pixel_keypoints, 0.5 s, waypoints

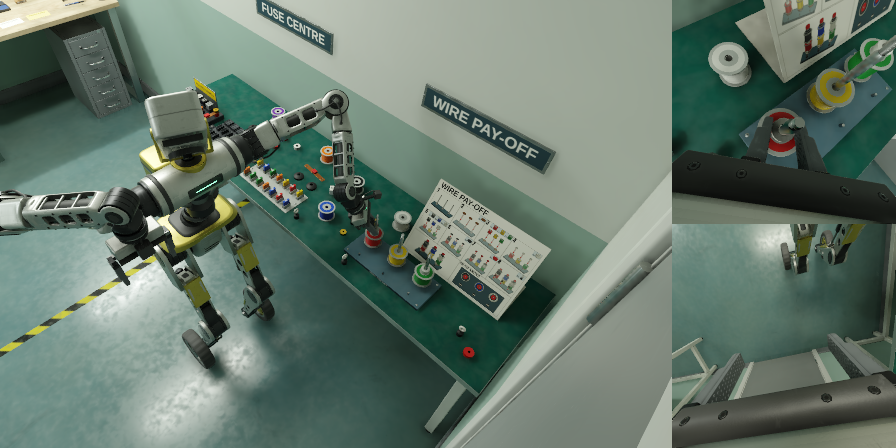R -444 98 1040, -4 64 76, 71 -52 48, 110. L 139 16 1574, 53 58 62, -8 76 -64, 30. Base. Camera 1315, 4 -64 -77

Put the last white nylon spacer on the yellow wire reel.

R298513500 L520473495536513493538493498 B500500500
